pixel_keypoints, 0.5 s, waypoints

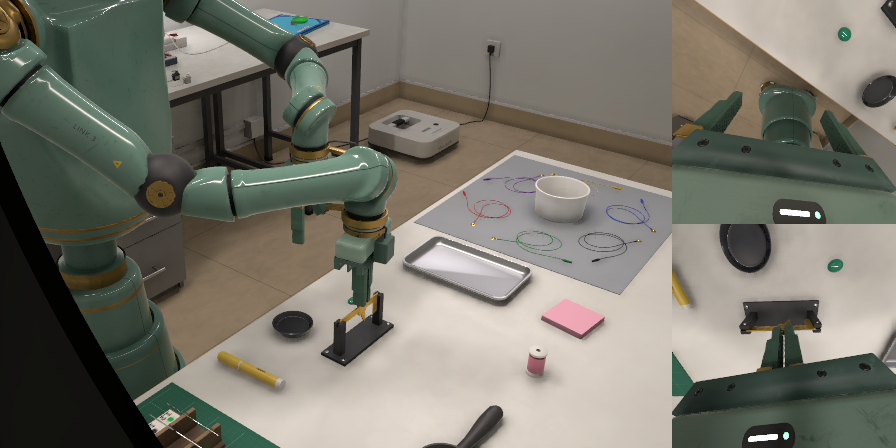R 41 114 1219, -2 88 47, 44 -42 79, 5. L -48 -4 1400, -2 88 47, -30 44 -85, 110. Camera 756, 1 -88 -47

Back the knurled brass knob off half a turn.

R527502498515620481535586513 L473405500
